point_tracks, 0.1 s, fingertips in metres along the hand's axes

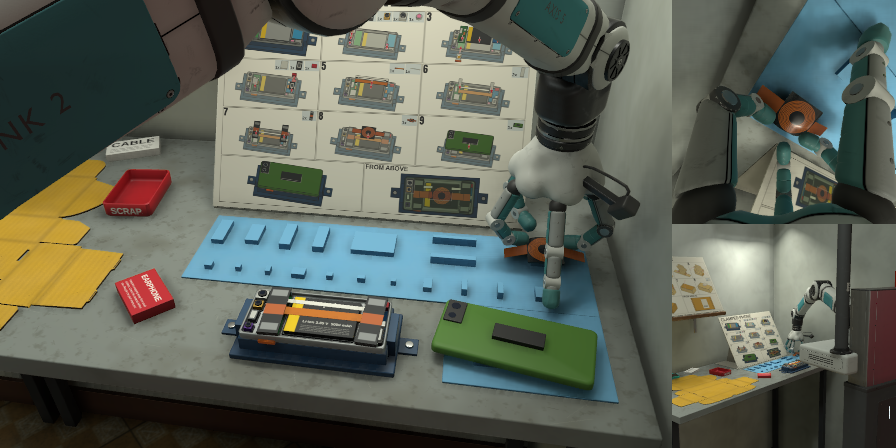R 258 20 776, 5 77 64, -89 -26 39, 37, tips 0 -29 133, 107 -34 135, 16 21 133, -15 19 133, -108 -35 134. Base. Camera 485, -4 -82 -57
0: (557.2, 159.2, 0.700)
1: (563.7, 245.2, 0.765)
2: (517.9, 233.1, 0.787)
3 thumb: (0.000, -0.029, 0.133)
4 index: (0.107, -0.034, 0.135)
5 middle: (0.016, 0.021, 0.133)
6 ring: (-0.015, 0.019, 0.133)
7 little: (-0.108, -0.035, 0.134)
base: (0.000, 0.000, 0.000)

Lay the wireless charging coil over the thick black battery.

0: (556.8, 158.0, 0.699)
1: (562.6, 244.1, 0.765)
2: (518.2, 232.3, 0.786)
3 thumb: (0.000, -0.028, 0.132)
4 index: (0.111, -0.035, 0.131)
5 middle: (0.015, 0.019, 0.132)
7 little: (-0.111, -0.036, 0.131)
